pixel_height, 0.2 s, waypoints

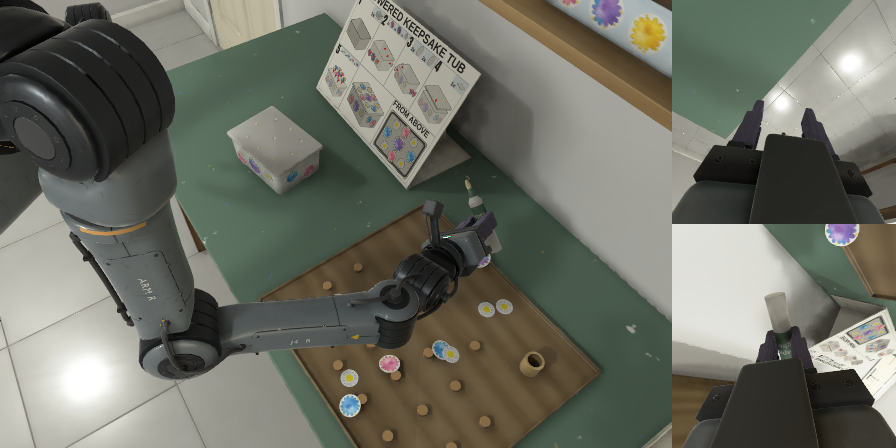R 247 740 543, 62 28 73, -67 68 31, 21. L -470 768 882, 0 100 1, -43 1 -90, 56. Base. Camera 923, -1 81 59, 100 1 0

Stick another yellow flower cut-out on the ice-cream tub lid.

R500251171526519508479 L126108155 B500500500
